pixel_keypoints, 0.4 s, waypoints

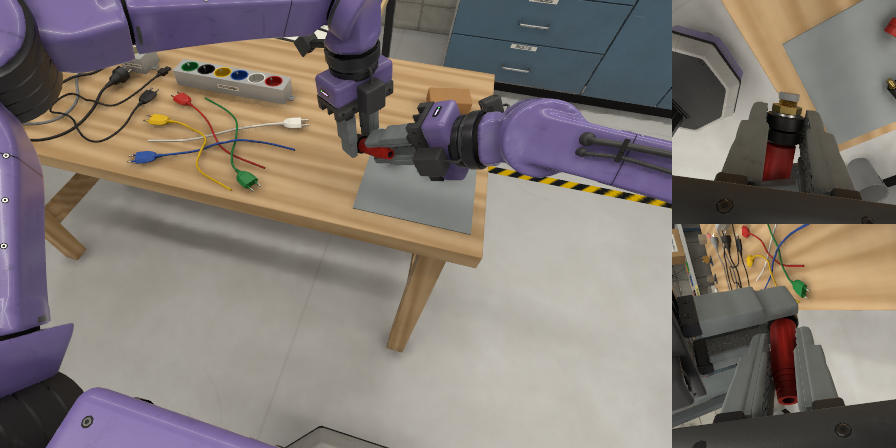R 65 -113 543, -73 -9 68, 49 62 61, 21. L 36 -128 575, 11 60 79, 81 -52 28, 27. Camera 577, 0 -58 -81

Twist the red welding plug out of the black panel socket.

R628379481544378496551393473 L517268500527371493517380506
